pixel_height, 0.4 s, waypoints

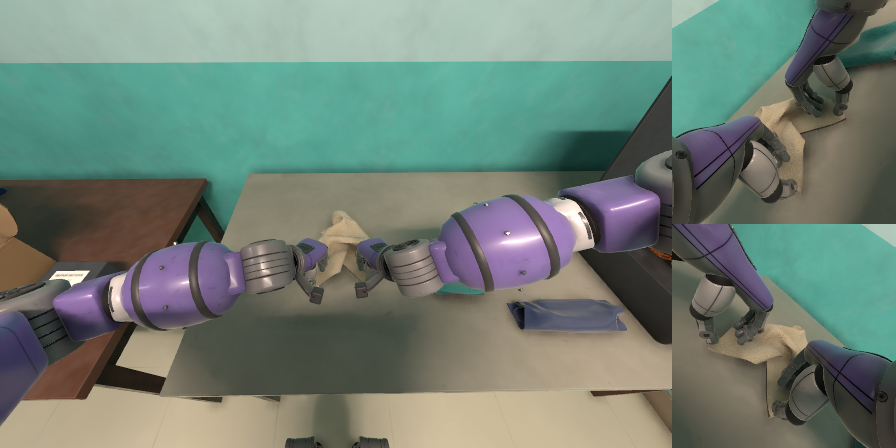R 74 489 270, 0 100 1, -27 -1 96, 21, tips 15 30 123, 21 66 125, 4 68 125, -12 68 122. L -47 488 266, 0 100 1, -41 1 -91, 26, tips 15 -26 124, 21 -68 125, 4 -67 125, -13 -68 121. Base. Head 0 49. Camera 519, 0 75 66, 100 0 0

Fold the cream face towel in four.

R365275016500500500504t499496501i500502500m500500501r500500500 L316276016500500499501t500500500i500500499m500500500r500500500 B500500500
